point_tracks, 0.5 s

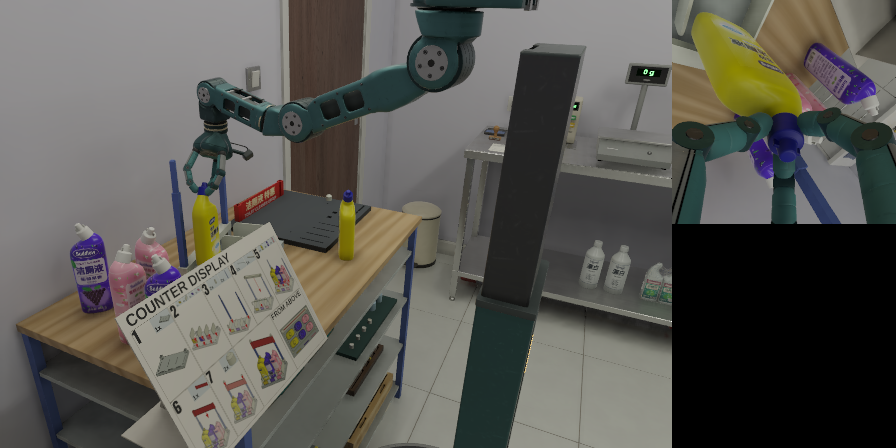R -333 -86 1266, -17 97 -19, -12 -21 -97, 22, tips 0 -19 152, 18 10 152, -16 9 151. Base. Camera 718, 2 -91 -41
0: (213.1, 144.0, 1.289)
1: (205.7, 191.0, 1.287)
2: (199.5, 186.4, 1.246)
3: (0.000, -0.019, 0.152)
4: (0.018, 0.010, 0.152)
5: (-0.016, 0.009, 0.151)
base: (0.000, 0.000, 0.000)

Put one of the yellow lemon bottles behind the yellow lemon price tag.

0: (214.6, 159.1, 1.306)
1: (206.5, 204.8, 1.297)
2: (202.5, 202.3, 1.271)
3: (0.001, 0.010, 0.135)
4: (-0.019, -0.014, 0.119)
5: (0.017, -0.007, 0.127)
